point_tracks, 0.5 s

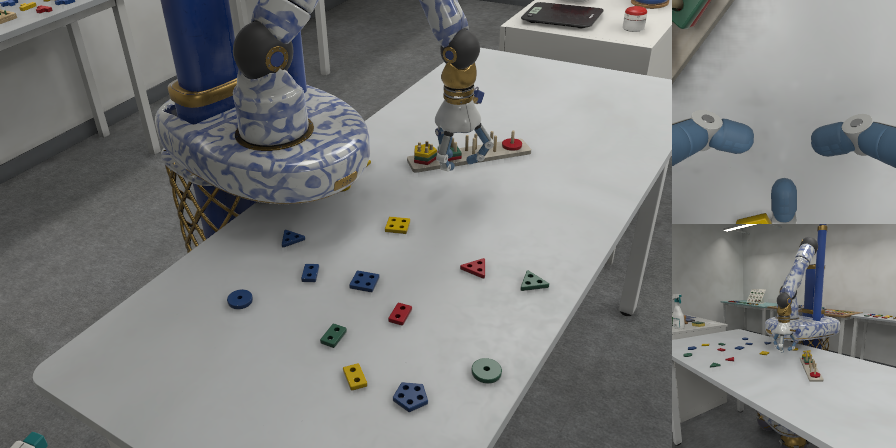R 253 -128 1490, 7 81 58, 42 50 -76, 41, tips 0 -30 133, 24 14 132, -24 14 132. Base. Camera 833, -7 -82 -57
0: (457.1, 110.6, 1.420)
1: (447.7, 156.0, 1.513)
2: (463.6, 168.7, 1.467)
3: (0.000, -0.030, 0.133)
4: (0.024, 0.014, 0.132)
5: (-0.024, 0.014, 0.132)
base: (0.000, 0.000, 0.000)

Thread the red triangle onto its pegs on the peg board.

0: (465.9, 139.9, 1.321)
1: (456.1, 186.8, 1.413)
2: (471.7, 201.3, 1.367)
3: (0.000, -0.028, 0.133)
4: (0.025, 0.014, 0.132)
